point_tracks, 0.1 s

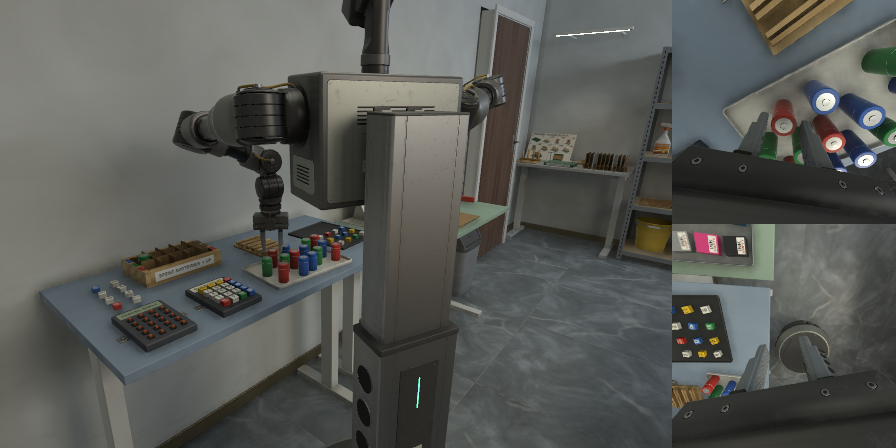R 281 -117 1487, -1 96 29, 91 13 -38, 42. L -210 82 1345, 0 96 30, 100 -2 7, 42. Base. Camera 545, 1 -96 -30
0: (413.9, 158.2, 1.452)
1: (403.4, 190.3, 1.499)
2: (420.1, 192.0, 1.475)
10: (269.8, 212.8, 1.310)
11: (280.8, 247.5, 1.347)
12: (262.0, 247.9, 1.343)
base: (0.000, 0.000, 0.000)

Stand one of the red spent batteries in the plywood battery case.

0: (413.8, 158.2, 1.452)
1: (403.3, 190.3, 1.499)
2: (420.0, 191.9, 1.475)
10: (269.5, 212.9, 1.309)
11: (277.2, 247.7, 1.345)
12: (265.1, 248.0, 1.343)
base: (0.000, 0.000, -0.001)
